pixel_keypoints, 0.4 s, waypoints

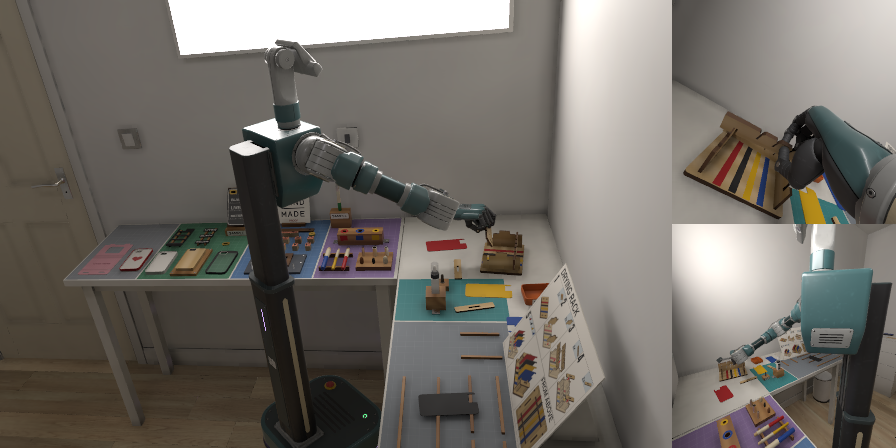R 515 19 2006, 62 75 24, 74 -46 -49, 0, tips 17 37 105, 19 54 109, 6 44 64, -10 41 58, -21 40 52. Base. Camera 1115, -11 -88 -46

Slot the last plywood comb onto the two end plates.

R648466492648513504654512506t502509494i503486490m500501499r500500500l500501499 B500499500
